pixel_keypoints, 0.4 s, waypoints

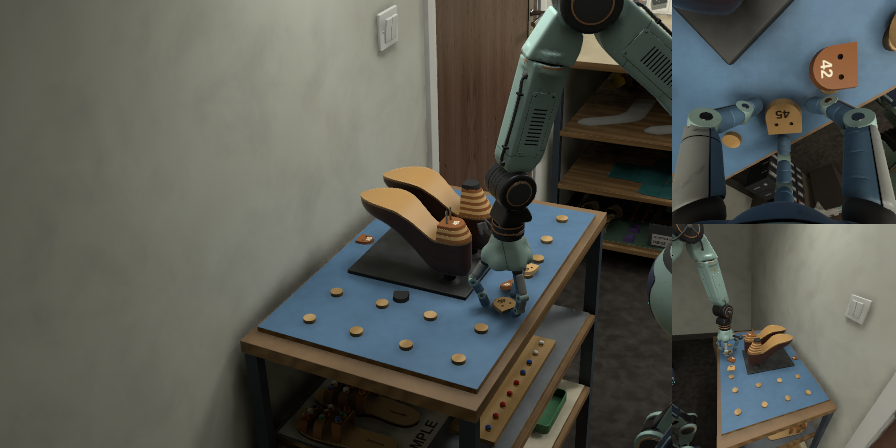R 326 148 1747, 5 87 49, 99 3 -15, 56, tips 0 -36 146, 31 18 146, -32 18 146. Base. Camera 1001, -7 -88 -47

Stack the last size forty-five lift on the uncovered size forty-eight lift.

R669535500649612500683615501t500506500i495497500m505497500 B500500500
